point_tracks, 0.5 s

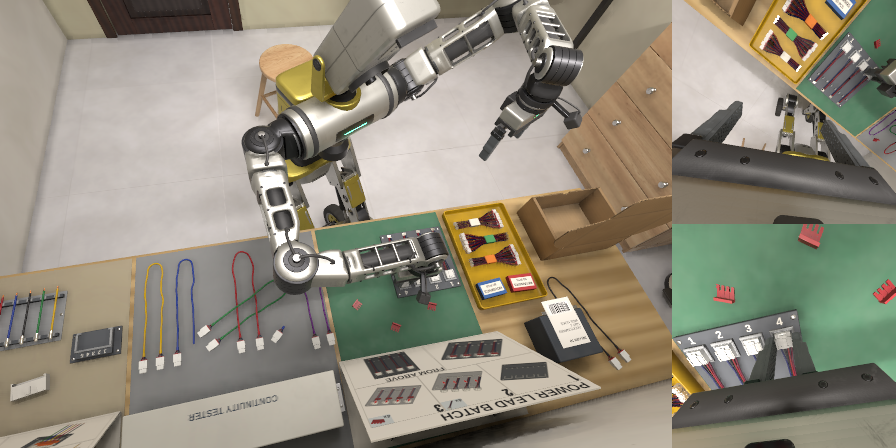R 184 151 941, -8 46 88, -97 15 -17, 23. L 385 -188 826, -8 47 88, -79 51 -34, 110. Base. Camera 914, 8 -47 -88
0: (417.4, 263.4, 0.835)
1: (412.1, 278.5, 0.945)
2: (396.8, 281.4, 0.937)
10: (529.8, 102.4, 0.721)
11: (482.6, 154.4, 0.804)
12: (518.1, 130.3, 0.848)
base: (0.000, 0.000, 0.000)

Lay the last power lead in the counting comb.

0: (417.3, 263.6, 0.836)
1: (413.9, 278.3, 0.946)
2: (394.8, 281.9, 0.937)
